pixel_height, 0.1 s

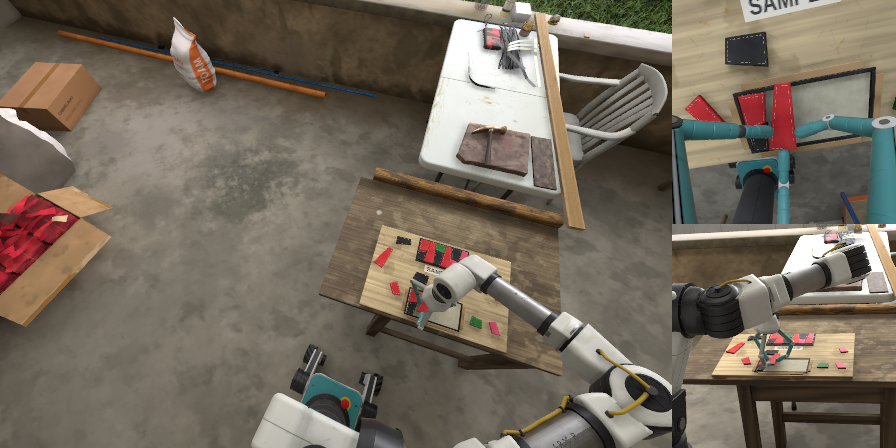R 293 1009 189, -2 100 -5, 52 -3 -86, 30, tips 0 -22 167, 18 12 166, -18 10 167. Base. Camera 1024, 0 89 46, 100 1 0

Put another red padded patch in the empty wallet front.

R418312010500486502485t500504498i495495497m506498498 B500500500
